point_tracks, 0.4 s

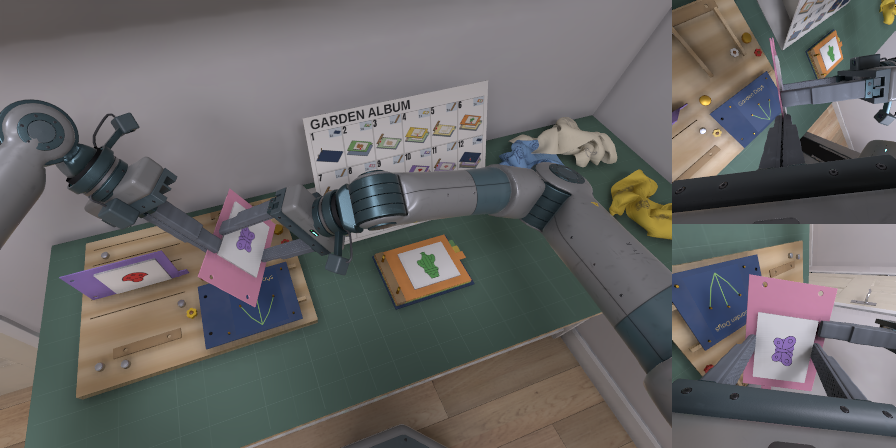R -155 31 635, -82 25 51, -56 -52 -65, 89. L -204 33 581, 56 53 64, 82 -25 -51, 1. Base. Camera 1522, 1 -57 -82
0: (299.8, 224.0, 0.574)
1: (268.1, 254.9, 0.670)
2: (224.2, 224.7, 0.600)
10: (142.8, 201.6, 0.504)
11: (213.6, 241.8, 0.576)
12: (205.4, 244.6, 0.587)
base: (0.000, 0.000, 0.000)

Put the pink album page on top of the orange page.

0: (299.4, 224.2, 0.574)
1: (264.5, 252.7, 0.664)
2: (228.2, 227.9, 0.606)
10: (140.8, 199.9, 0.502)
11: (215.4, 239.4, 0.570)
12: (201.2, 244.4, 0.588)
